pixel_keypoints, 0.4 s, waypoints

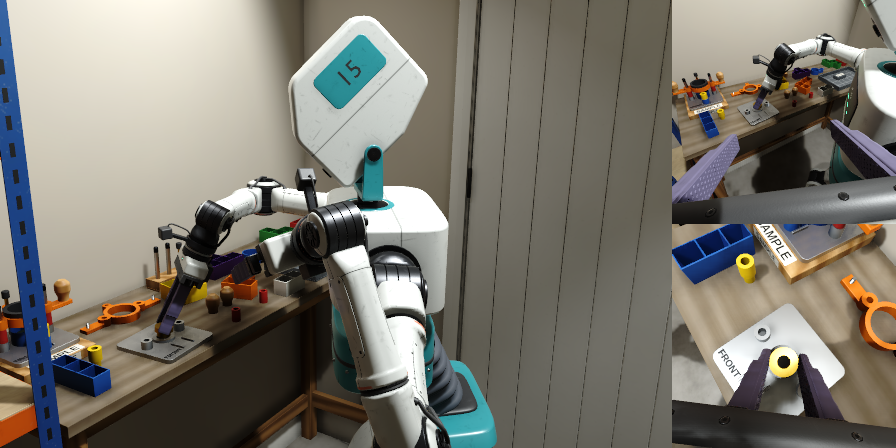R -374 217 1494, -43 89 12, -31 -27 91, 38. L -93 60 1096, -36 21 91, 87 -29 41, 128. Base. Camera 1515, 0 -96 -28

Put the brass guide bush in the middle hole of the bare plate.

R345577498328655512328649489 L465535500 B500500500
